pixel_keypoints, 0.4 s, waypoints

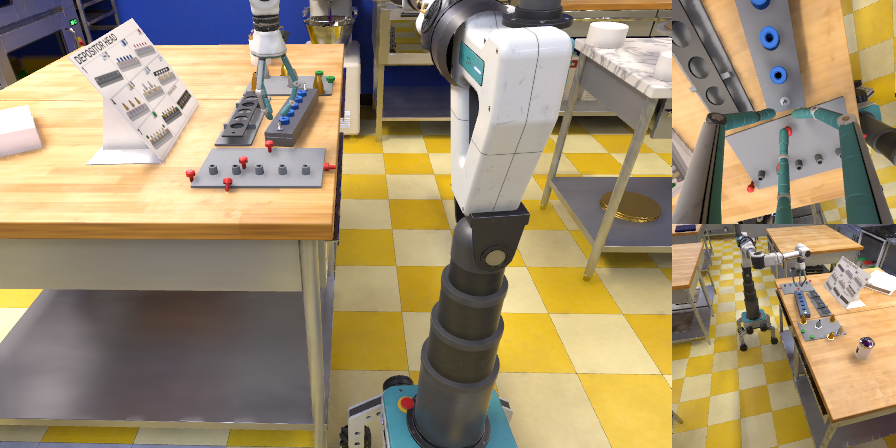R -157 -285 1217, 1 83 56, 61 44 -66, 30, tips 0 -22 199, 18 11 199, -18 10 199. Base. Camera 1438, -2 -83 -56

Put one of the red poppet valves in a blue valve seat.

R428291477426357481438367476t500498501i502501501m498501501 B500500500
